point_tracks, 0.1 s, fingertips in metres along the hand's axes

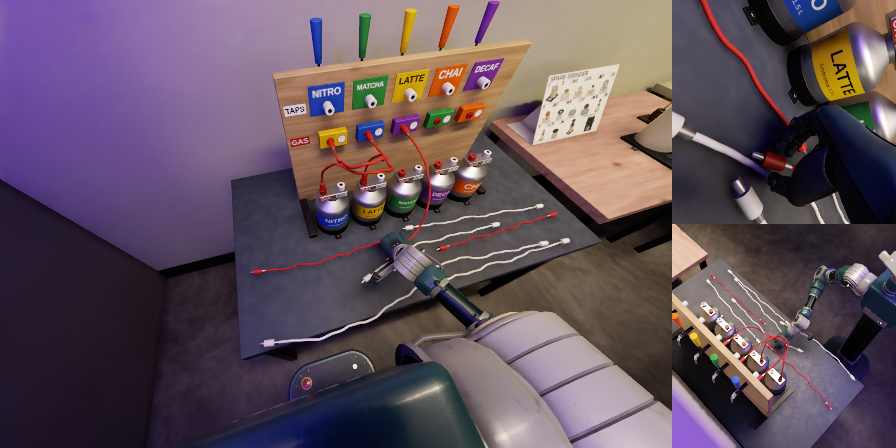R 200 100 777, 35 38 86, -41 -76 50, 25, tips 15 28 124, 24 68 126, 6 68 125, -10 40 64, -21 39 58. Base. Head -16 56. Camera 720, 0 -56 -83
0: (387.6, 241.1, 0.674)
1: (396.2, 257.2, 0.766)
2: (389.2, 246.5, 0.788)
3 thumb: (0.015, 0.028, 0.124)
4 index: (0.024, 0.068, 0.126)
5 middle: (0.006, 0.068, 0.125)
6 ring: (-0.010, 0.040, 0.064)
7 little: (-0.021, 0.039, 0.058)
base: (0.000, 0.000, 0.000)
head: (-0.283, 0.978)

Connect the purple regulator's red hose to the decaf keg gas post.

0: (387.6, 241.2, 0.674)
1: (397.1, 258.7, 0.763)
2: (388.4, 245.3, 0.792)
3 thumb: (0.016, 0.020, 0.124)
4 index: (0.024, 0.071, 0.125)
5 middle: (0.006, 0.071, 0.125)
6 ring: (-0.010, 0.040, 0.066)
7 little: (-0.021, 0.039, 0.059)
